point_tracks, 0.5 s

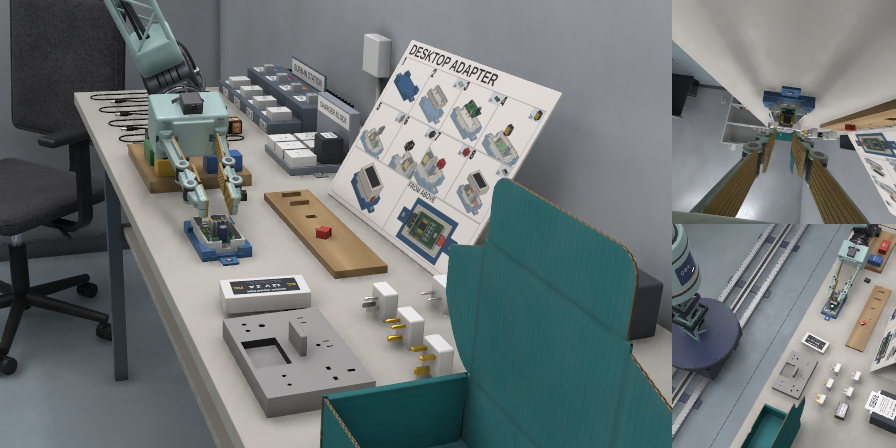R -179 -38 1374, 32 62 -72, 94 -9 34, 33. Camera 525, 4 -93 -35
0: (197.6, 151.9, 1.460)
1: (197.4, 198.9, 1.365)
2: (232.3, 195.8, 1.383)

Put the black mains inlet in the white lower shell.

0: (209.2, 118.0, 1.476)
1: (200.7, 180.7, 1.408)
2: (241.9, 178.1, 1.427)
